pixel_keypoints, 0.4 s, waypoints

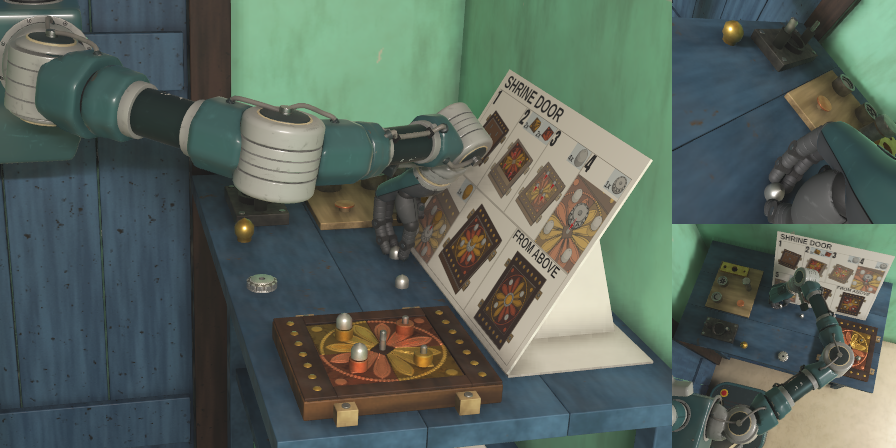R 88 34 1649, -3 93 36, -56 -32 76, 13, tips 15 29 125, 24 58 125, 6 56 125, -10 40 66, -21 39 59. Base. Camera 653, 3 -93 -37

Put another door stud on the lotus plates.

R562414498562532502554526496t501517495i499494498m499493497r500500495l501501496 B500500500
